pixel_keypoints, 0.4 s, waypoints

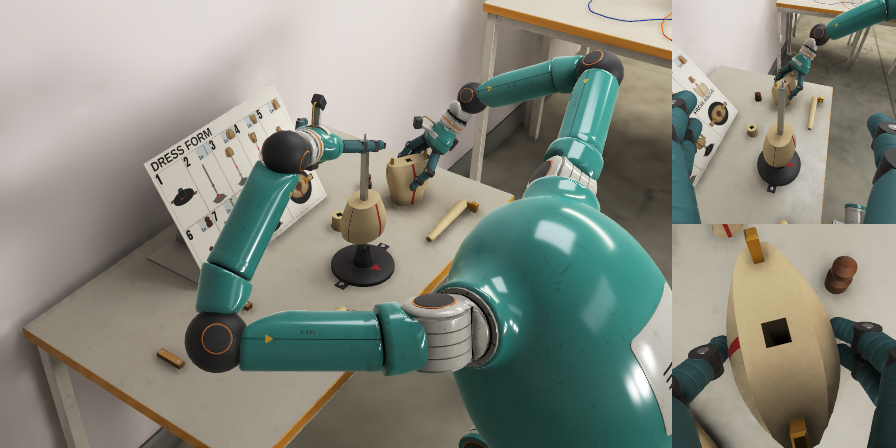R 174 -120 2023, -60 72 36, -22 -57 79, 75, tips 0 -49 146, 12 41 147, -12 45 147. L 5 -155 1508, 35 -21 91, 92 23 -30, 126, tips 0 75 145, 12 -74 147, -12 -74 147. Base. Camera 1915, 0 -80 -60

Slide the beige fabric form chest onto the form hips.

R603352491577422495567397488t500528496i500477496m500477497 Lt500500500i500500500m500500500
